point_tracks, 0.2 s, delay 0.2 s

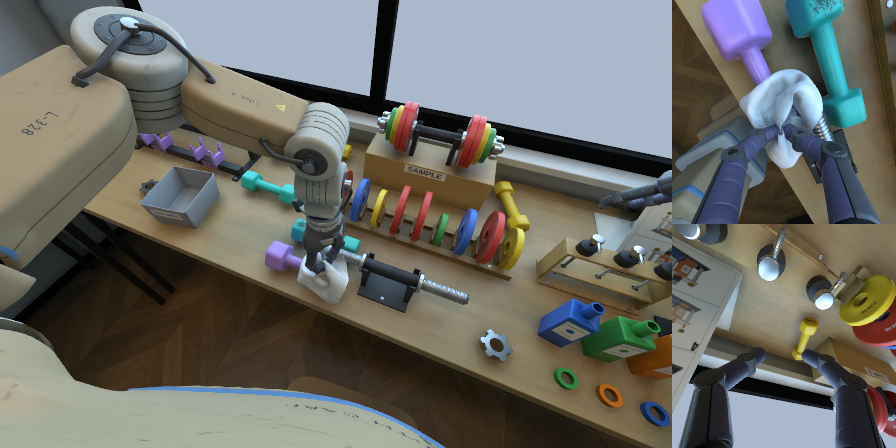R 552 -38 534, -1 24 97, -100 3 -2, 41, tips 0 -29 146, 0 29 147. L -21 84 593, 0 62 78, 72 -55 43, 0, tips 0 6 146, 0 -10 147. Base. Head 18 52. Camera 598, 0 -62 -79
0: (703.2, 178.5, 0.418)
1: (637.6, 202.6, 0.535)
2: (606.5, 203.6, 0.534)
3: (0.000, -0.029, 0.146)
4: (0.000, 0.029, 0.147)
10: (323.2, 228.0, 0.499)
11: (328.5, 259.3, 0.598)
12: (321.6, 265.0, 0.589)
13: (0.000, 0.006, 0.146)
14: (0.000, -0.010, 0.147)
base: (0.000, 0.000, 0.000)
head: (0.308, 0.904)

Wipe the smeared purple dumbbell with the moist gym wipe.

0: (703.6, 179.0, 0.419)
1: (638.2, 203.0, 0.536)
2: (606.7, 204.0, 0.534)
3: (0.000, -0.030, 0.146)
10: (332.7, 233.2, 0.497)
11: (336.4, 263.9, 0.595)
12: (329.6, 269.6, 0.587)
13: (0.000, -0.026, 0.124)
14: (0.000, 0.036, 0.112)
